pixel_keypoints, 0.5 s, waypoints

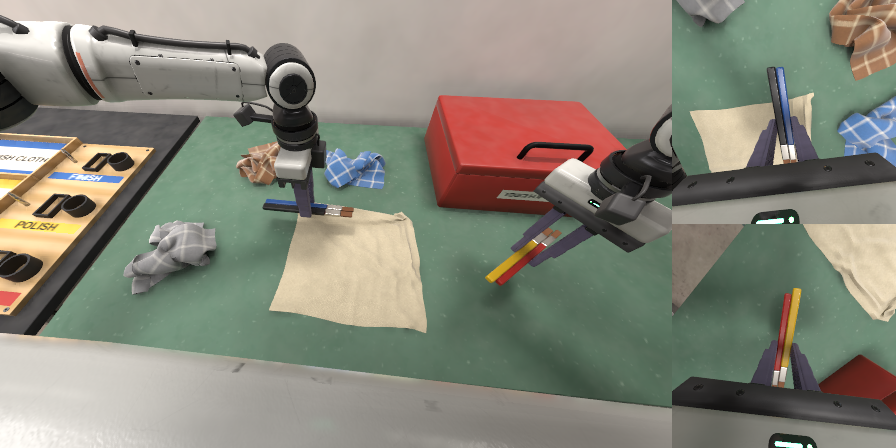R 358 52 437, 0 58 82, -55 -68 48, 25. L -63 -41 517, 0 58 82, 12 -81 58, 27. Base. Head 6 54. Camera 1268, 0 -58 -81

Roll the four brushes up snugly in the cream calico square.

R743476491696552493680525493 L509426467507478470505500476 B500500500
